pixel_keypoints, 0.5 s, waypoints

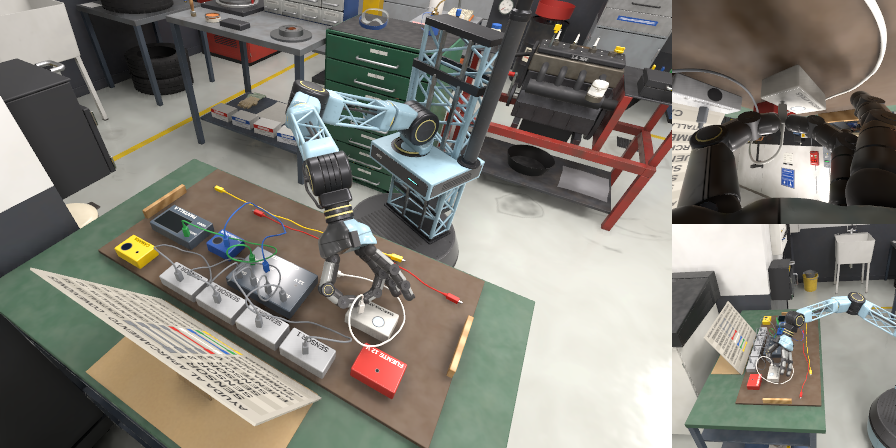R 52 164 757, 24 97 1, 93 -23 30, 5, tips 0 -17 158, 30 95 176, 0 11 160, -30 95 176. Base. Camera 704, 5 -73 -68

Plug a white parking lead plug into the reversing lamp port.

R510540509520625511527621509t500516490i500500500m500475483r500499500 B500500500
